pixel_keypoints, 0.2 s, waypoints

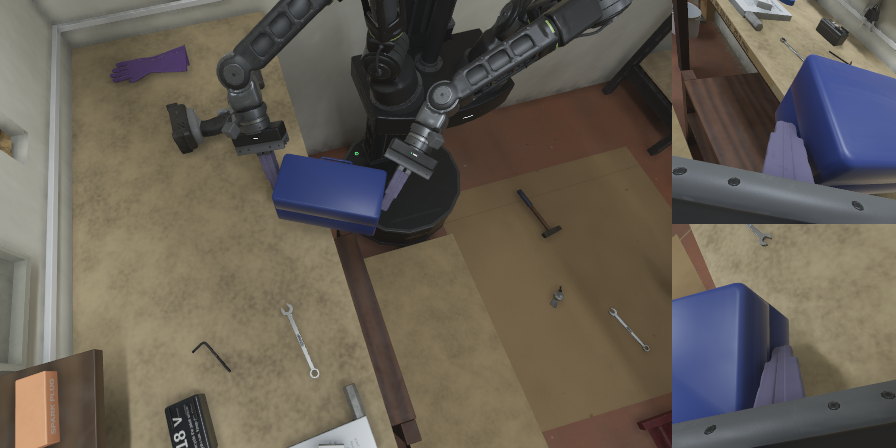R -138 -91 856, 22 80 55, -96 10 25, 0. L 113 -45 844, -47 86 21, -88 -47 -1, 0. Camera 1776, -1 -39 -92

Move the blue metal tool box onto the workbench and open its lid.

R404372510428440508420442508 L545397507512457506520465507
